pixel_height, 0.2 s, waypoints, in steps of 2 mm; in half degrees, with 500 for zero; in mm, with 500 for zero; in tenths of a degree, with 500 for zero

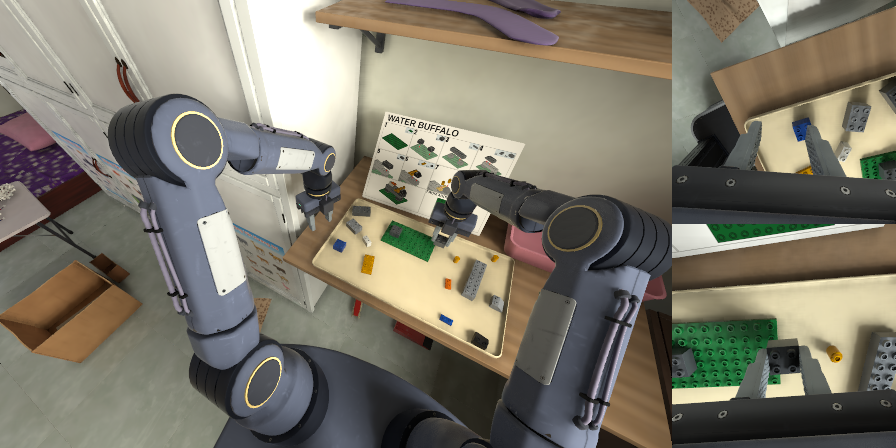R 321 635 453, 0 100 0, 88 0 -48, 31. L -46 569 470, 0 100 0, 79 0 61, 47. Base. Camera 1520, 0 78 63, 100 0 0

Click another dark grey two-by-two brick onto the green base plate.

R428238440500501500491 L319220475 B500500500
